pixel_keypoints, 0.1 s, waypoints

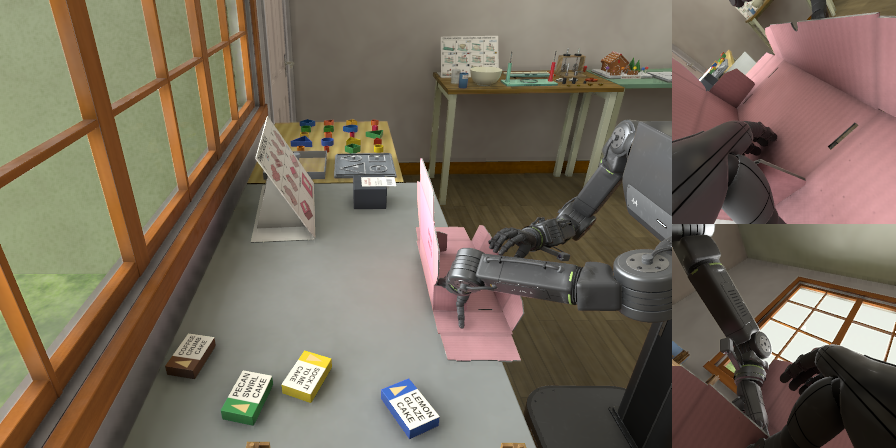R 396 85 1103, -71 66 -23, -39 -65 -65, 67, tips 17 -3 104, 18 76 106, 3 76 105, -10 77 102, -23 75 92. L 282 199 1094, 0 88 48, -4 48 -88, 81, tips 13 23 96, 18 -102 96, 4 -105 95, -11 -101 95, -24 -97 79. Base. Camera 706, -2 -88 -48

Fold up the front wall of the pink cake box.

R679503500647565507639537517t493514500i500500500m500500500r500500500l500503499 L624568507622653506614612506t500496502i500503501m500503502r500504503l500503502 B500500500
